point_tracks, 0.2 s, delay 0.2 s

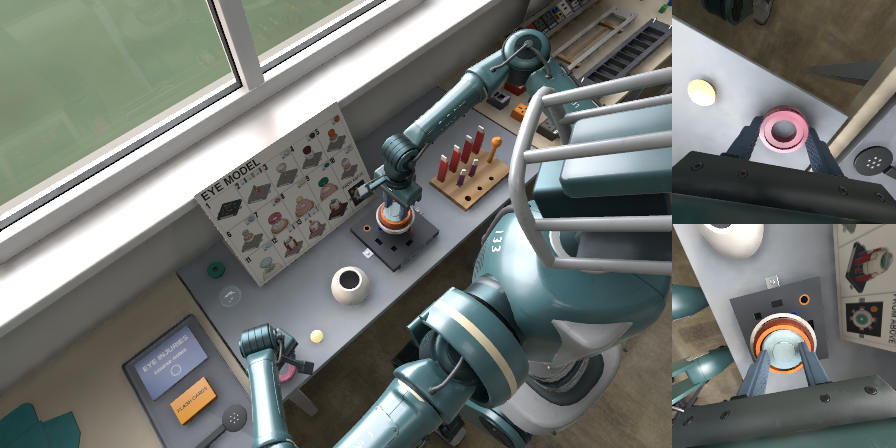R 149 -38 1007, 9 52 85, -64 -62 45, 41. L -126 331 933, 8 52 85, -56 73 -39, 59. Base. Camera 970, -9 -52 -85
0: (396.9, 178.2, 0.905)
1: (403.5, 215.2, 0.994)
2: (386.3, 200.5, 1.021)
10: (269.2, 353.6, 0.831)
11: (270.0, 381.3, 0.917)
12: (290.9, 351.6, 0.948)
base: (0.000, 0.000, 0.000)

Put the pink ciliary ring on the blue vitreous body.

0: (398.7, 170.3, 0.887)
1: (404.5, 209.4, 0.975)
2: (388.5, 193.4, 1.003)
10: (273.2, 341.8, 0.815)
11: (274.5, 369.9, 0.903)
12: (293.9, 342.5, 0.931)
